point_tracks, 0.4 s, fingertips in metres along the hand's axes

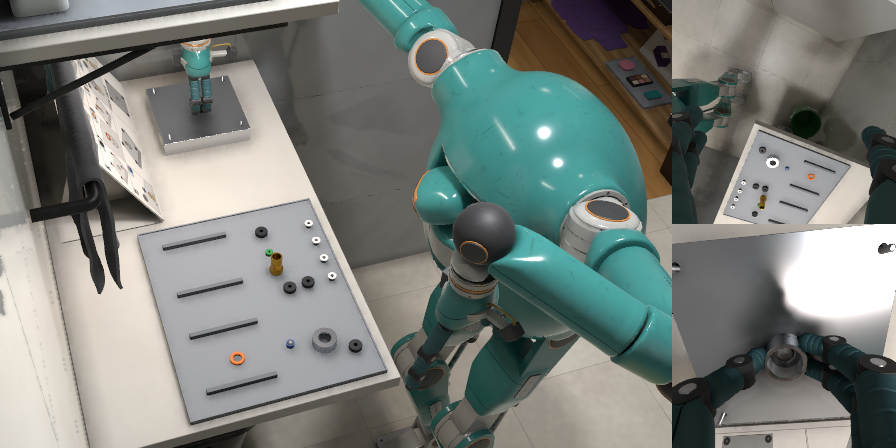R -289 -257 1977, -8 68 73, 31 71 -63, 24, tips 0 -21 145, 12 20 146, -12 21 147. L 158 169 1260, -5 67 74, -76 45 -47, 126, tips 0 75 145, 12 -74 147, -12 -74 147. Base. Camera 1350, 6 -68 -74
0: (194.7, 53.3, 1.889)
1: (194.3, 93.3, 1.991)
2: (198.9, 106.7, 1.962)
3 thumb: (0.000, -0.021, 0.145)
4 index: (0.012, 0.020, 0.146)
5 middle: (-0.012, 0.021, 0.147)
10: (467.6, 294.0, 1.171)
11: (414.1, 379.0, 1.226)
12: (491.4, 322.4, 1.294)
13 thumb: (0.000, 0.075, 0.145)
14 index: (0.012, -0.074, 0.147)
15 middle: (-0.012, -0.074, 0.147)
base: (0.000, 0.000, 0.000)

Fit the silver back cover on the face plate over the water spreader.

0: (195.1, 54.4, 1.886)
1: (194.7, 94.1, 1.988)
2: (199.4, 108.0, 1.959)
3 thumb: (0.000, -0.022, 0.145)
4 index: (0.012, 0.021, 0.146)
5 middle: (-0.012, 0.022, 0.147)
10: (467.9, 294.3, 1.171)
11: (414.4, 379.3, 1.225)
12: (491.6, 322.6, 1.294)
